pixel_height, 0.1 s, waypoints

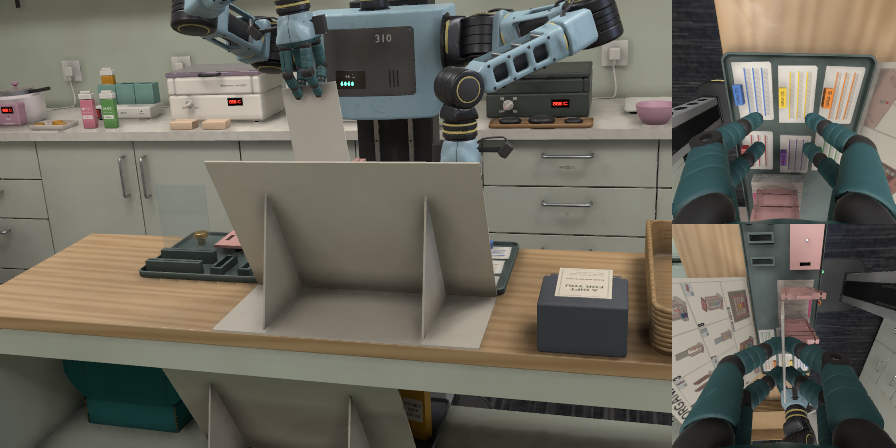R -64 227 1521, 11 99 -2, 31 -2 95, 0, tips 19 -6 130, 19 6 131, -19 6 130, -19 -6 131. L 192 454 1471, 0 100 0, -29 0 -96, 43, tips 19 29 131, 19 -30 131, -19 -29 131, -19 30 131. Base. Camera 555, -2 30 95, 100 7 0

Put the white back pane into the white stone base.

R309086331501500501501t500525484i500458461m500461464r500540466 L461210101501501500501t500500500i500500500m500500500r500500500 B500500500
